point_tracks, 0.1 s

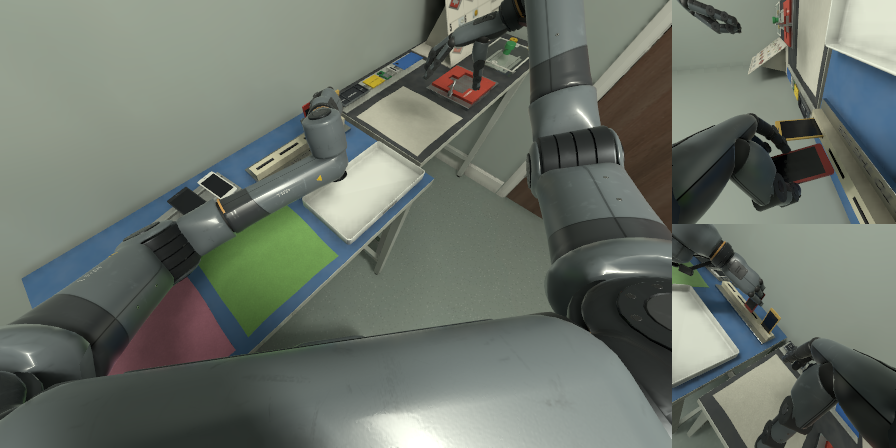R 283 -355 611, -1 50 87, -90 -39 21, 96, tips 17 -13 122, 29 106 123, 6 107 125, -18 107 121. L -59 -286 654, -59 -25 77, -63 73 -24, 25, tips 16 -17 123, 26 -73 125, 6 -45 64, -14 -43 57. Base. Camera 542, 0 -50 -86
0: (475.8, 17.4, 0.507)
1: (475.2, 83.5, 0.599)
2: (427.9, 70.7, 0.623)
3: (0.017, -0.013, 0.122)
4: (0.029, 0.106, 0.123)
5: (0.006, 0.107, 0.125)
6: (-0.018, 0.107, 0.121)
10: (339.9, 108.6, 0.561)
11: (306.5, 118.7, 0.648)
12: (317.9, 107.7, 0.659)
13: (0.016, -0.017, 0.123)
14: (0.026, -0.073, 0.125)
15: (0.006, -0.045, 0.064)
16: (-0.014, -0.043, 0.057)
base: (0.000, 0.000, 0.000)

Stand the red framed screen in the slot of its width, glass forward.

0: (475.4, 17.2, 0.506)
1: (474.9, 83.4, 0.598)
2: (427.5, 70.6, 0.622)
10: (336.7, 112.5, 0.588)
11: (305.3, 114.9, 0.671)
12: (312.9, 108.1, 0.678)
13: (0.019, -0.033, 0.120)
14: (0.025, -0.057, 0.121)
16: (-0.013, -0.042, 0.057)
